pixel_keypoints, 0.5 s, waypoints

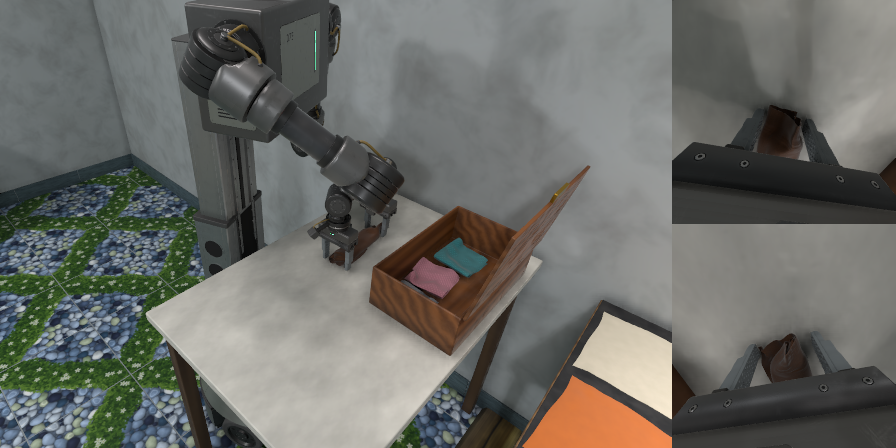R 3 105 1269, -3 82 57, -77 -38 51, 73. L 130 15 1409, -4 82 57, 77 39 -51, 55. Base. Camera 822, 4 -82 -57

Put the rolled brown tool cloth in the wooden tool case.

R501502502511561503489543499 L542458500547511502530500499 B500500500
